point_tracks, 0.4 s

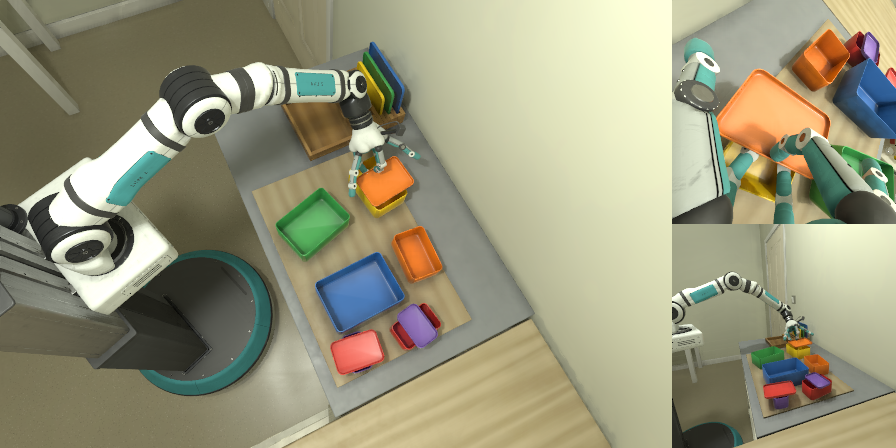R 122 -137 1114, 36 80 49, -93 37 6, 150, tips 0 -111 135, -12 4 127, 66 91 133, -15 20 148, -25 -7 147. Base. Camera 1104, 2 -35 -94
0: (365.2, 133.9, 1.055)
1: (407.9, 161.4, 1.108)
2: (350.5, 184.9, 1.119)
3: (0.000, -0.111, 0.135)
4: (-0.012, 0.004, 0.127)
5: (0.066, 0.091, 0.133)
6: (-0.015, 0.020, 0.148)
7: (-0.025, -0.007, 0.147)
base: (0.000, 0.000, 0.000)

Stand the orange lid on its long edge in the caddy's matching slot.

0: (360.5, 106.8, 1.000)
1: (405.8, 136.1, 1.044)
2: (351.1, 153.1, 1.103)
3: (0.000, -0.110, 0.135)
4: (-0.017, 0.006, 0.121)
6: (-0.009, 0.017, 0.146)
7: (-0.018, -0.008, 0.145)
